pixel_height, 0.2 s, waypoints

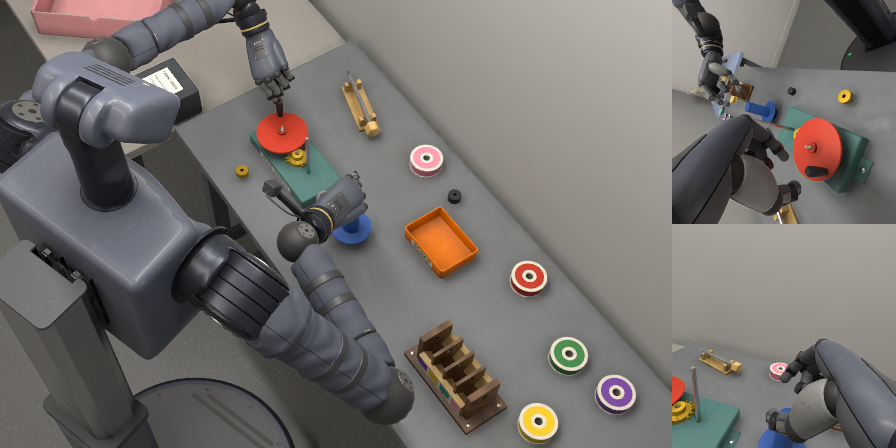R 6 1570 1092, -1 76 64, 80 -38 47, 21, tips 15 21 124, 15 72 125, 6 43 74, -10 40 66, -22 39 59. L -123 1591 1353, 34 94 5, -13 0 99, 15, tips 15 -26 124, 15 -68 125, 6 -44 74, -10 -40 66, -21 -39 59. Base. Camera 1732, 0 84 54, 100 0 0

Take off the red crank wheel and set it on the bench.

R339187161500500500501t500500500i500500500m500500500r500500500l500500500 L276093130500500500501t500500500i500500500m500500500r500500500l500500500 B500500500
